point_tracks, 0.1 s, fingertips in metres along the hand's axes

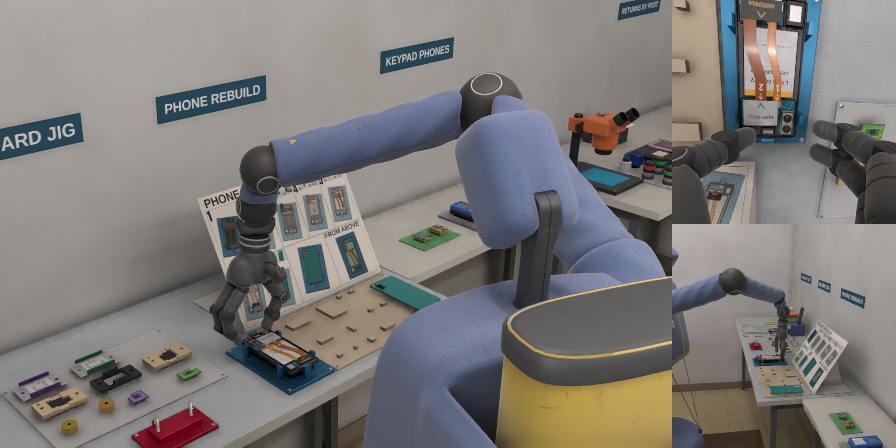R -174 213 1730, -8 94 33, -72 17 -67, 63, tips 0 -44 169, 15 42 171, -15 42 171. Base. Camera 935, 1 -92 -40
0: (251.8, 273.8, 1.690)
1: (264.9, 323.4, 1.758)
2: (232.4, 333.9, 1.702)
3 thumb: (0.000, -0.044, 0.169)
4 index: (0.015, 0.042, 0.171)
5 middle: (-0.015, 0.042, 0.171)
base: (0.000, 0.000, 0.000)

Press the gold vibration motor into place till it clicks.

0: (251.4, 273.5, 1.690)
1: (263.9, 323.4, 1.756)
2: (232.4, 333.5, 1.702)
3 thumb: (0.000, -0.042, 0.169)
5 middle: (-0.015, 0.041, 0.171)
